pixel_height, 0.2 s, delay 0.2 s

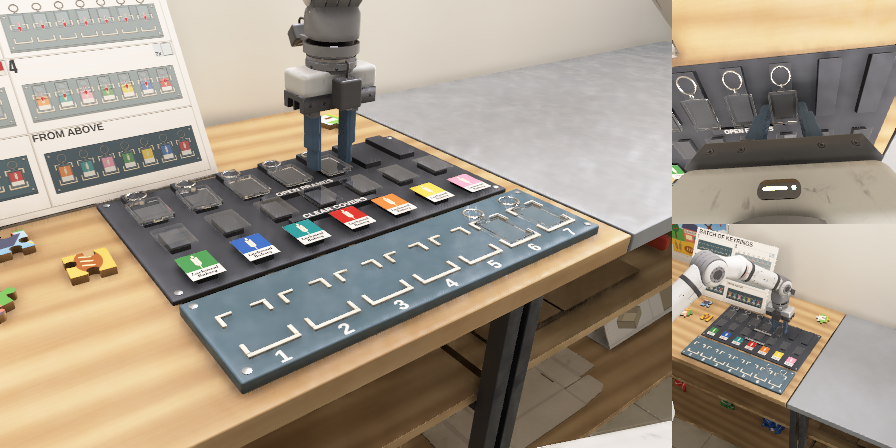R -2 302 753, 0 100 0, 82 0 58, 39. Camera 317, 1 47 88, 100 -2 0

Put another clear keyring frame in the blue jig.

R341142043500500500497
